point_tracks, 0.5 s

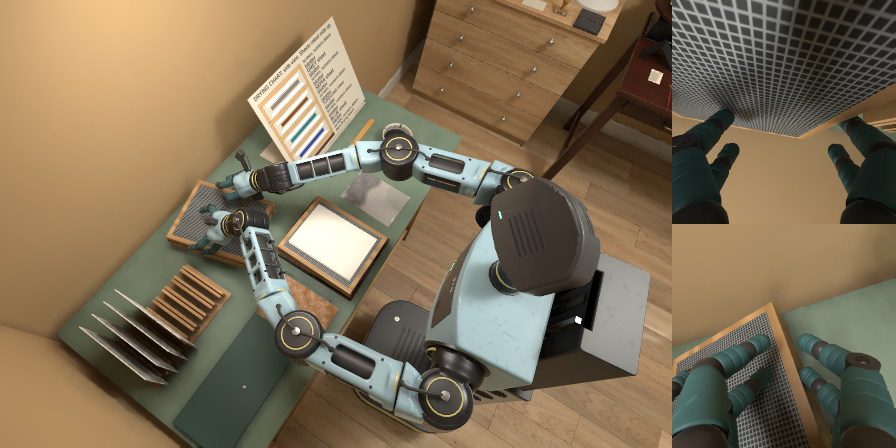R -316 -108 1119, -78 6 62, 53 -48 70, 24, tips 18 -20 131, 19 20 131, -19 23 132, -19 -20 131. L -363 19 1051, -73 10 67, -17 93 -32, 92, tips 18 55 130, 19 -53 131, -19 -53 131, -19 53 131. Base. Camera 1853, 4 -45 -89
0: (253.1, 180.6, 1.044)
1: (221.0, 189.0, 1.104)
2: (231.9, 182.9, 1.134)
3: (0.018, -0.020, 0.131)
4: (0.019, 0.020, 0.131)
5: (-0.019, 0.023, 0.132)
6: (-0.019, -0.020, 0.131)
10: (226.4, 225.8, 0.971)
11: (196.6, 249.3, 1.034)
12: (208.2, 210.9, 1.069)
13: (0.018, 0.055, 0.130)
14: (0.019, -0.053, 0.131)
15: (-0.019, -0.053, 0.131)
16: (-0.019, 0.053, 0.131)
base: (0.000, 0.000, 0.000)

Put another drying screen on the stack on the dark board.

0: (250.8, 173.9, 1.014)
1: (217.9, 183.0, 1.073)
2: (229.2, 176.8, 1.104)
5: (-0.019, 0.015, 0.130)
10: (223.9, 219.4, 0.942)
11: (194.3, 241.4, 1.007)
12: (204.4, 207.4, 1.038)
13: (0.019, 0.050, 0.132)
